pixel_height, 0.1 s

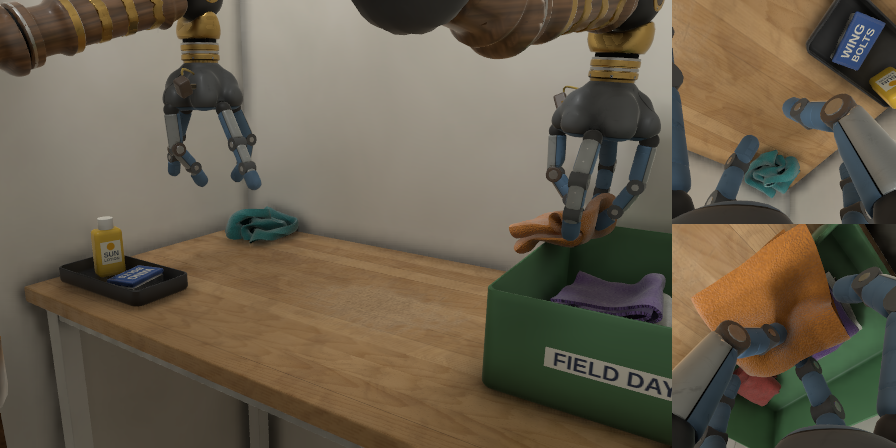R 351 180 767, -6 100 4, 82 7 -57, 7, tips 0 -10 178, 73 0 179, 0 17 182, -91 0 179. L -212 151 924, 1 100 0, -72 0 -69, 47, tips 0 12 179, 129 0 171, 0 -55 179, -116 0 177. Base. Camera 339, 0 25 97, 100 0 0

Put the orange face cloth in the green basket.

R594222147504500504493t500504498i500500500m499492496r500500500 Li500500500m500500500r500500500 B500500500
